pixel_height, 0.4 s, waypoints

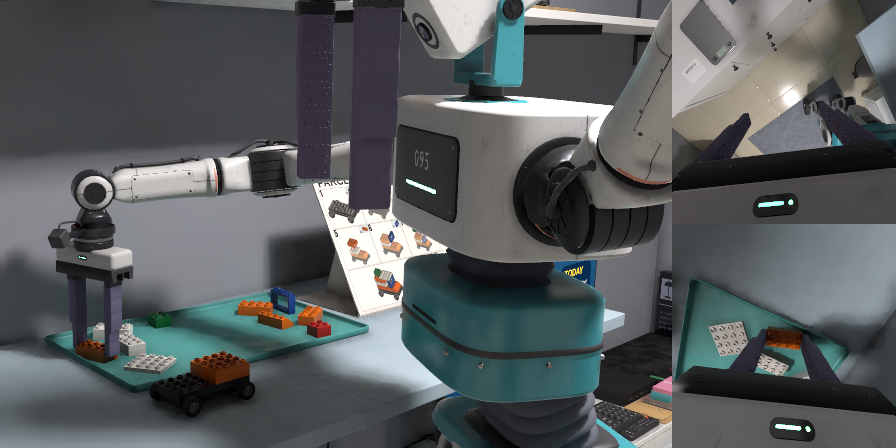R -387 479 1432, 0 100 0, -86 0 52, 63. L 4 79 606, 0 100 0, -27 0 96, 128. Base. Camera 507, 0 18 98, 100 -2 0

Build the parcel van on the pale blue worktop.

R095330050500501500490 L339173428 B500500500
